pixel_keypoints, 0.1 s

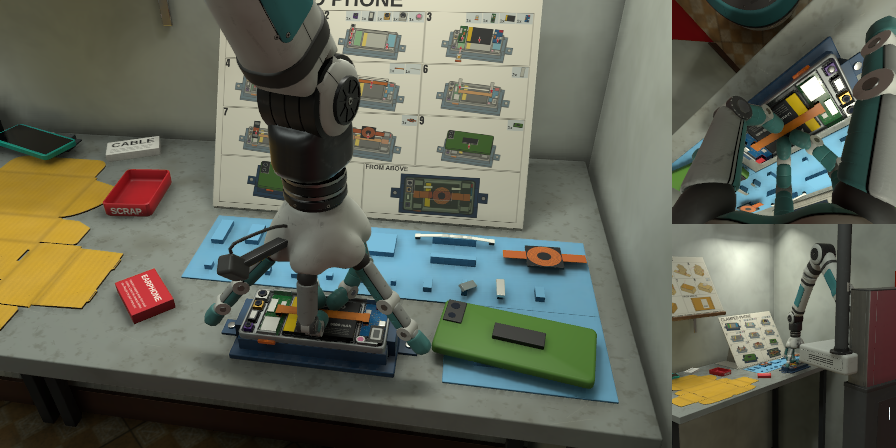R -13 97 662, 4 82 56, 22 -56 80, 13, tips 0 -15 132, 110 -36 132, 9 12 132, -9 12 132, -107 -35 134. Base. Camera 485, -4 -82 -57

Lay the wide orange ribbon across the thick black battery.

R481493499483650496491614501t500499500i503499497m502502501r499501501l496499496
